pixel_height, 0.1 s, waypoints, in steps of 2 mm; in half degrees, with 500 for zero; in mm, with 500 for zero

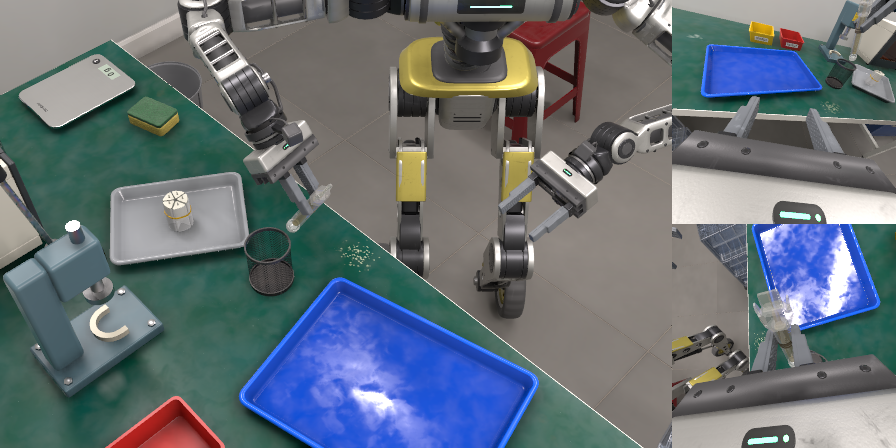R -65 961 899, 45 82 -36, -62 0 -78, 20. L 284 1031 916, -79 34 -52, -55 0 84, 66. Camera 1936, -2 75 66, 100 3 0

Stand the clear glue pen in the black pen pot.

R301200487494501492496 L519219452499500500500
